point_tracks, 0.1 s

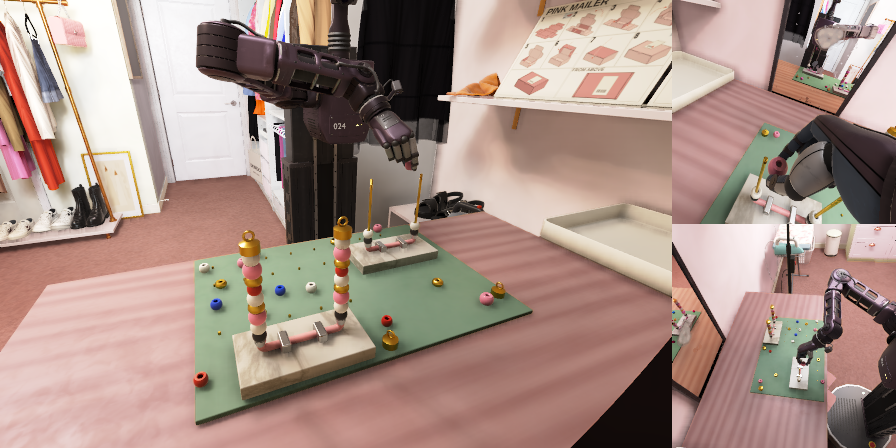R 154 -125 670, 39 78 49, 31 39 -87, 9, tips 13 24 105, 13 54 105, 5 38 53, -9 35 48, -18 35 43. Base. Camera 370, 1 -91 -41
0: (391.2, 107.9, 0.611)
1: (405.2, 161.3, 0.683)
2: (412.4, 164.5, 0.658)
3: (0.013, 0.024, 0.105)
4: (0.013, 0.054, 0.105)
5: (0.005, 0.038, 0.053)
6: (-0.009, 0.035, 0.048)
7: (-0.018, 0.035, 0.043)
base: (0.000, 0.000, 0.000)

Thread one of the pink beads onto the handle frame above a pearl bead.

0: (401.4, 106.2, 0.606)
1: (416.8, 161.0, 0.671)
2: (421.4, 163.2, 0.653)
3: (0.014, 0.032, 0.103)
4: (0.014, 0.046, 0.103)
6: (-0.009, 0.035, 0.047)
